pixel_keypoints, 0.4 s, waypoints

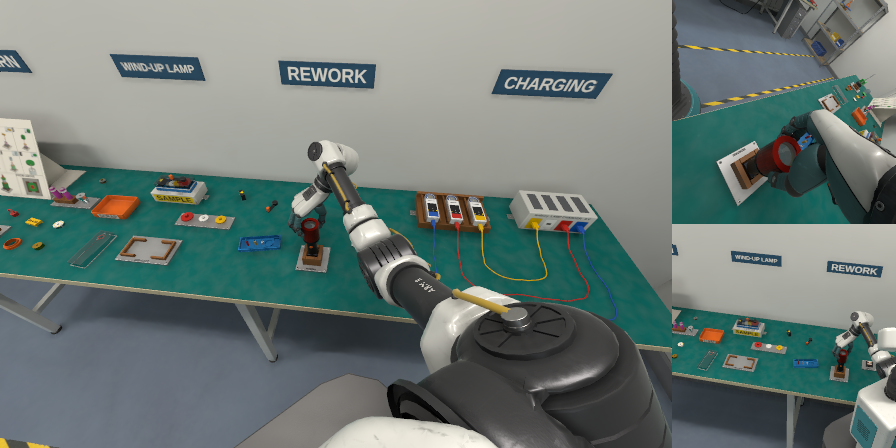R -76 12 802, 0 67 74, -91 30 -28, 42, tips 14 17 124, 24 75 125, 6 74 125, -10 43 56, -22 42 51. Base. Head -34 47. Camera 758, 0 -67 -74

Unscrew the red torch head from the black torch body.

R470460499481495511464516486t500497500i500503500m500503500r500500500l501500500 B500500500
